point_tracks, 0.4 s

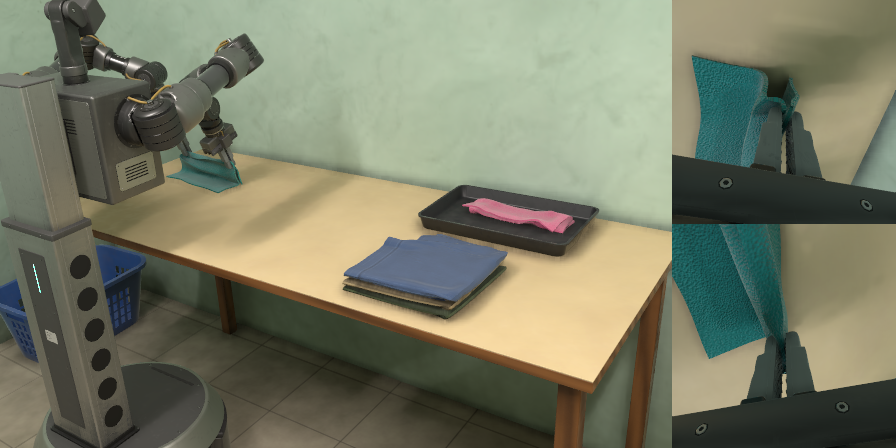R -338 -193 2329, 29 75 60, 60 -63 49, 6. L -508 -248 2478, 29 75 60, 61 -63 48, 6. Base. Camera 797, -6 -92 -39
0: (214.5, 131.6, 2.257)
1: (226.2, 164.8, 2.323)
2: (231.7, 160.1, 2.336)
10: (170.3, 120.8, 2.406)
11: (188.2, 147.9, 2.485)
12: (182.7, 152.4, 2.472)
base: (0.000, 0.000, 0.000)

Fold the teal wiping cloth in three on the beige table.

0: (207.5, 137.6, 2.244)
1: (221.8, 169.3, 2.314)
2: (226.8, 164.4, 2.325)
10: (163.8, 126.6, 2.394)
11: (183.5, 152.0, 2.475)
12: (178.4, 156.7, 2.464)
